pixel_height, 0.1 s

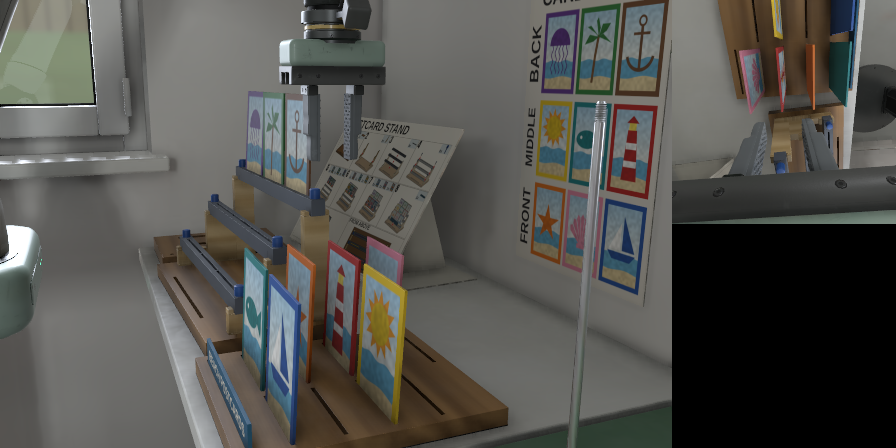R -4 80 752, -1 100 0, -93 0 -36, 35. Base. Camera 348, 0 22 98, 100 0 0

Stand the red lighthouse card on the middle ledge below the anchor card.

R337189223500501500500 B500500500
